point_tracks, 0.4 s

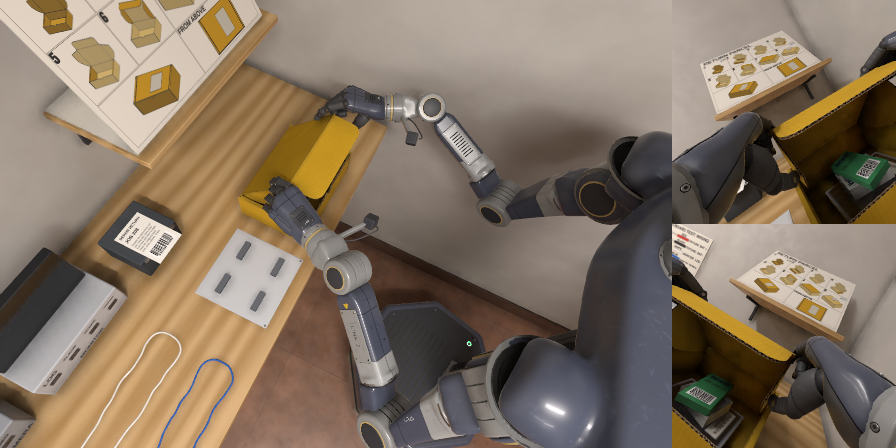R -18 -236 928, -77 33 54, -63 -45 -63, 31, tips 16 16 124, 15 78 126, 6 44 74, -10 40 66, -21 39 60. L -114 -59 833, -45 -25 86, 47 75 46, 31, tips 15 -16 124, 15 -79 125, 6 -44 75, -10 -40 66, -22 -39 60. Base. Camera 889, 11 -43 -90
0: (368.8, 97.7, 0.863)
1: (334.0, 129.8, 0.944)
2: (320.2, 116.8, 0.912)
3: (0.016, 0.016, 0.124)
4: (0.015, 0.078, 0.126)
5: (0.006, 0.044, 0.074)
6: (-0.010, 0.040, 0.066)
7: (-0.021, 0.039, 0.060)
10: (302.9, 207.1, 0.730)
11: (287.4, 204.5, 0.845)
12: (274.7, 185.7, 0.821)
13: (0.015, -0.016, 0.124)
14: (0.015, -0.079, 0.125)
15: (0.006, -0.044, 0.075)
16: (-0.010, -0.040, 0.066)
17: (-0.022, -0.039, 0.060)
base: (0.000, 0.000, 0.000)

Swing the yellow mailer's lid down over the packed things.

0: (371.7, 105.4, 0.879)
1: (336.4, 135.5, 0.958)
2: (323.2, 122.9, 0.925)
3: (0.017, 0.015, 0.124)
10: (307.9, 214.1, 0.746)
11: (288.6, 206.2, 0.855)
12: (281.0, 194.7, 0.839)
13: (0.016, -0.029, 0.123)
14: (0.016, -0.066, 0.123)
15: (0.006, -0.044, 0.072)
16: (-0.010, -0.040, 0.063)
17: (-0.021, -0.039, 0.057)
